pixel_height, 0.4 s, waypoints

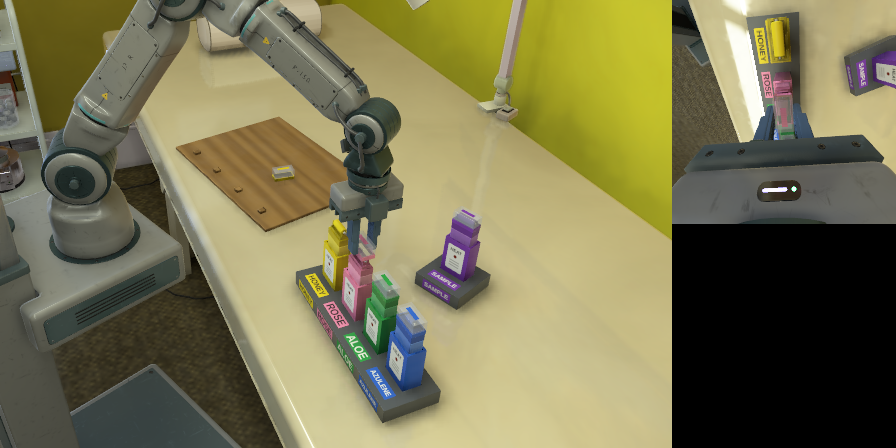R 76 703 910, 0 100 0, 90 0 43, 24. Base. Camera 886, 3 59 81, 100 -4 0

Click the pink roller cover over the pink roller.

R361252163500500500494 B500500500
